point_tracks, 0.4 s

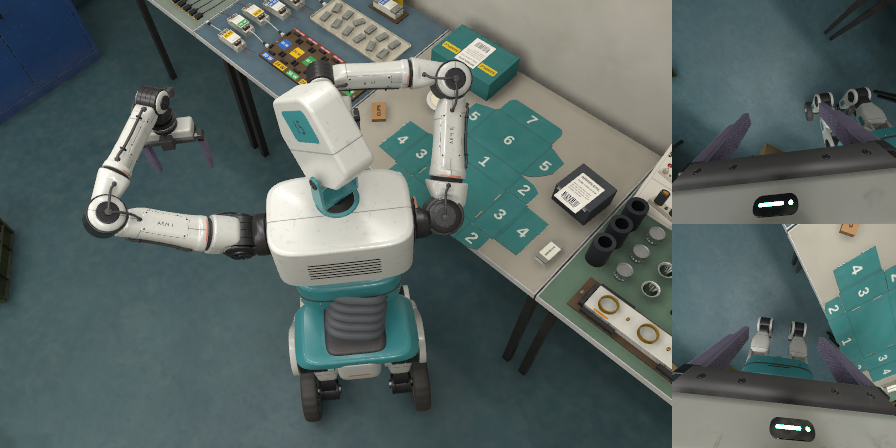R -13 -201 1654, 9 51 86, 99 -11 -4, 128. L -407 -158 1699, 9 51 86, 99 -11 -4, 128. Base. Camera 1556, -9 -51 -86
0: (325.3, 116.5, 1.552)
1: (301.9, 149.6, 1.657)
2: (358.0, 143.2, 1.652)
10: (169.9, 136.2, 1.596)
11: (210.9, 161.0, 1.696)
12: (156.8, 167.3, 1.701)
base: (0.000, 0.000, 0.000)

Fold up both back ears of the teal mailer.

0: (325.3, 116.6, 1.551)
1: (301.9, 149.7, 1.657)
2: (358.0, 143.3, 1.651)
10: (170.1, 136.1, 1.596)
11: (211.2, 160.8, 1.696)
12: (157.0, 167.1, 1.701)
base: (0.000, 0.000, -0.248)
